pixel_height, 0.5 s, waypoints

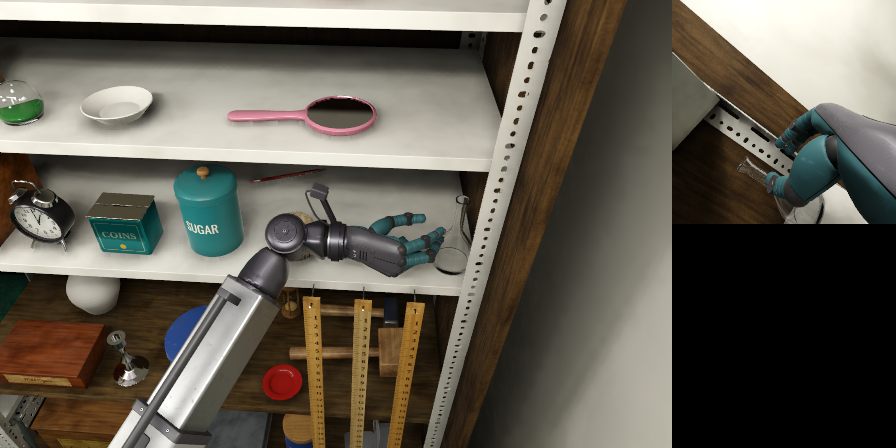R 149 548 619, 86 -1 51, 51 1 -86, 33, tips 15 24 122, 24 71 123, 6 72 123, -9 31 79, -19 32 71. Camera 1129, 0 66 75, 100 0 0

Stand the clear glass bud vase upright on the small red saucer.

R458213581500500500500t500500500m500500500r500500500l500500500
